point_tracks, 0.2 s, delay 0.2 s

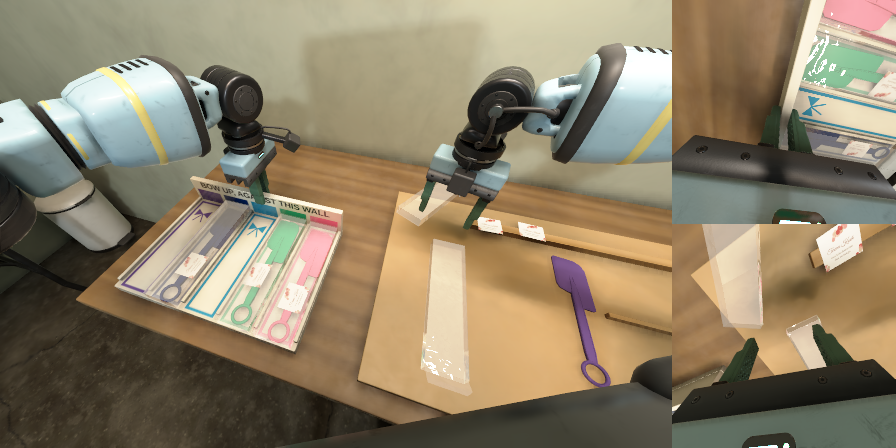R 214 -22 480, -3 68 73, 85 40 -35, 77. L -161 -62 536, 0 66 76, -30 72 -63, 12. Base. Head -8 49. Camera 437, 0 -66 -75
0: (471.3, 157.9, 0.392)
1: (420.7, 202.6, 0.496)
2: (470.4, 221.8, 0.463)
10: (246.4, 145.2, 0.445)
11: (257.5, 199.2, 0.526)
12: (264.6, 189.8, 0.546)
base: (0.000, 0.000, 0.000)
head: (-0.141, 0.854)

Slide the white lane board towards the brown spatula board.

0: (460.8, 137.3, 0.431)
1: (415.5, 180.6, 0.540)
2: (460.7, 202.3, 0.495)
10: (267.0, 149.2, 0.437)
11: (276.2, 202.7, 0.519)
12: (281.7, 194.5, 0.536)
